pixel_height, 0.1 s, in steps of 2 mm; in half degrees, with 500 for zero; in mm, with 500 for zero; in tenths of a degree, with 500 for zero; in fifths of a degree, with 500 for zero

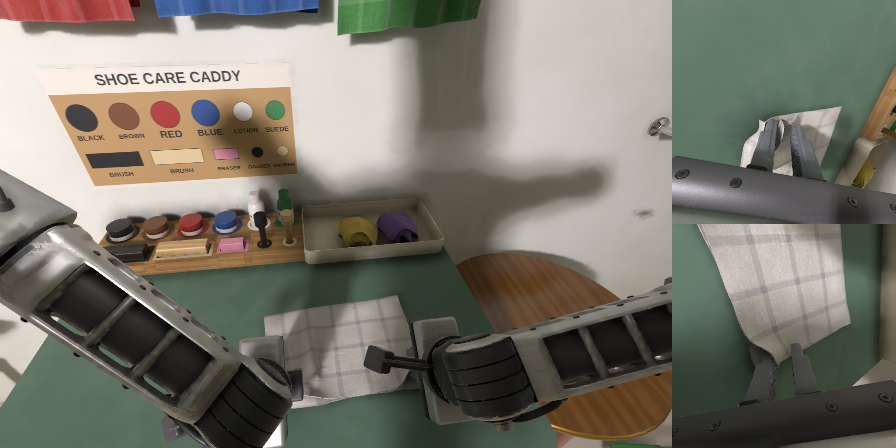R 121 460 264, -7 84 54, -11 -54 83, 18. L -90 459 237, -7 84 54, -10 -55 83, 18. Base. Head -10 37. Camera 1265, 0 60 80, 100 0 0

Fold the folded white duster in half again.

R419371405499500500500 L272392404497500499501 B500500500
